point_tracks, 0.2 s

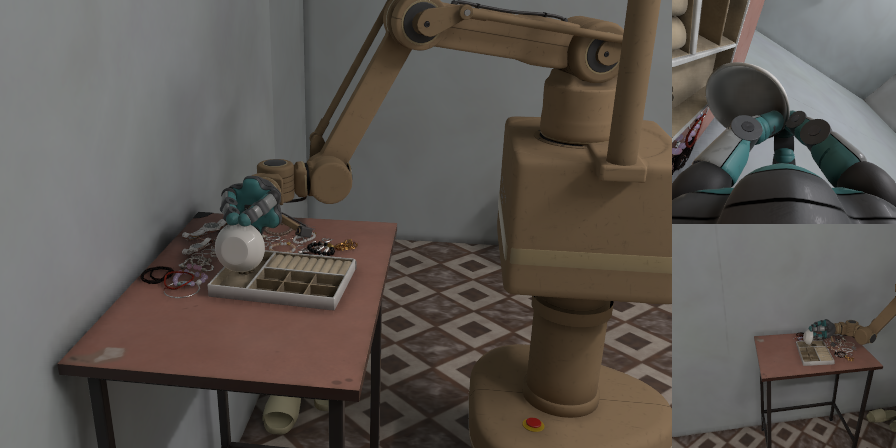R -157 -4 1215, -19 36 -91, -1 -93 -36, 0, tips 0 -11 118, 9 5 119, -9 5 119. Camera 1290, -1 -93 -37
0: (260.3, 196.7, 1.325)
1: (239.7, 226.2, 1.219)
2: (239.1, 214.7, 1.211)
3: (0.000, -0.011, 0.118)
4: (0.009, 0.005, 0.119)
5: (-0.009, 0.005, 0.119)

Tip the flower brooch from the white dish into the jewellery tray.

0: (260.3, 196.7, 1.324)
1: (239.8, 226.1, 1.218)
2: (239.1, 214.8, 1.211)
3: (0.001, 0.002, 0.107)
4: (0.001, -0.003, 0.111)
5: (-0.003, -0.001, 0.113)
